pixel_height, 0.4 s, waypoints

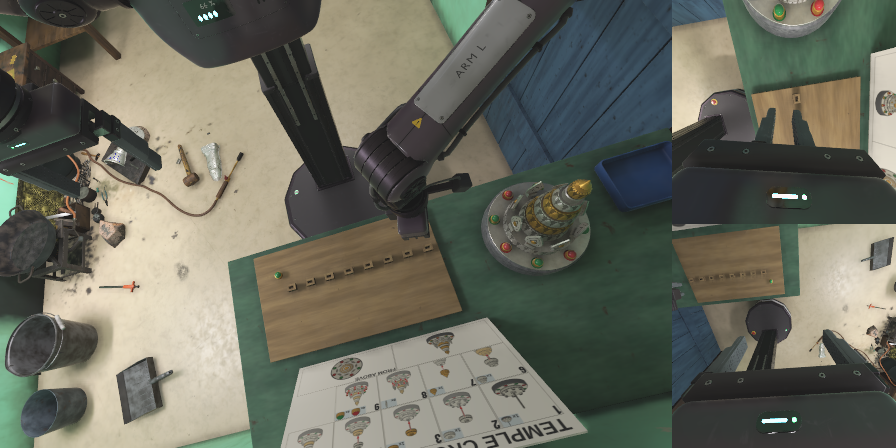R -359 322 197, 0 100 0, -97 0 -24, 110. L 48 656 216, 21 98 0, 0 0 -100, 23. Base. Camera 778, -18 93 32, 98 19 0

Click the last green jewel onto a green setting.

R109172456 L347243108497471521507 B500500500
